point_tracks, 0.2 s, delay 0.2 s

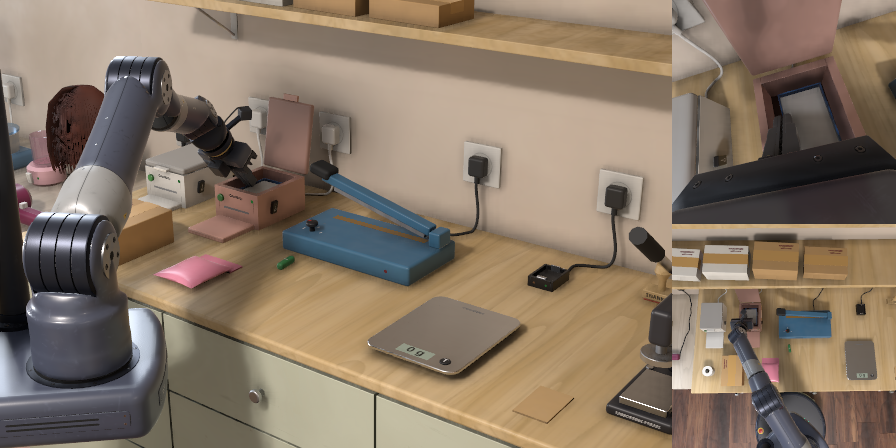R -184 -94 2253, 40 51 76, 80 20 -56, 1. Camera 823, -1 -93 -37
0: (220.3, 146.6, 2.162)
1: (244.0, 177.7, 2.259)
2: (251.7, 179.5, 2.247)

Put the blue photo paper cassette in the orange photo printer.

0: (220.7, 157.2, 2.170)
1: (244.6, 187.8, 2.267)
2: (251.7, 189.5, 2.256)
